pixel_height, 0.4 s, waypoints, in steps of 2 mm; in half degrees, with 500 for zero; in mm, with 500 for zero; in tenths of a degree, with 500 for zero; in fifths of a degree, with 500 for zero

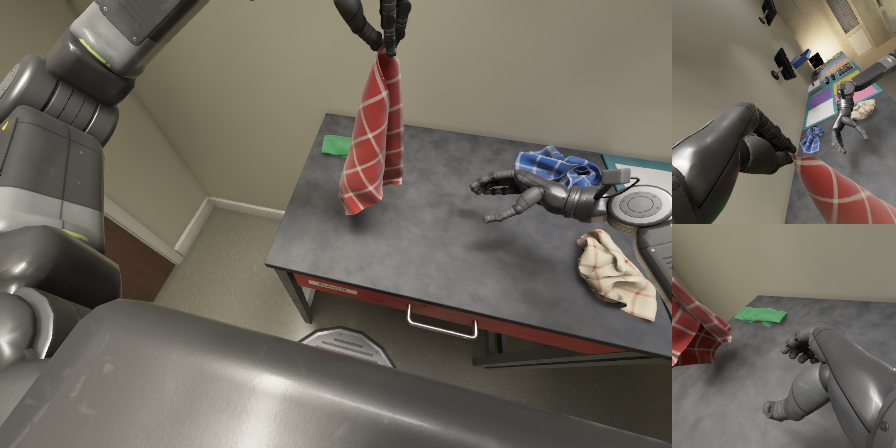R 320 449 330, -79 62 -2, -2 1 100, 72, tips 15 3 124, 21 90 125, 4 91 125, -13 91 122, -27 93 108. L 75 175 402, 53 85 2, -85 53 0, 0, tips 11 -39 125, 22 -47 124, 4 -50 125, -13 -47 122, -27 -49 110. Base. Head 14 58. Camera 1412, 0 85 52, 100 0 0

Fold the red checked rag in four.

R482200482500499500501t500500500i500501500m500500500r500500500l500500500 L385046619499523502500t506475490i498510495m500506497r500500500l500500500 B500500500
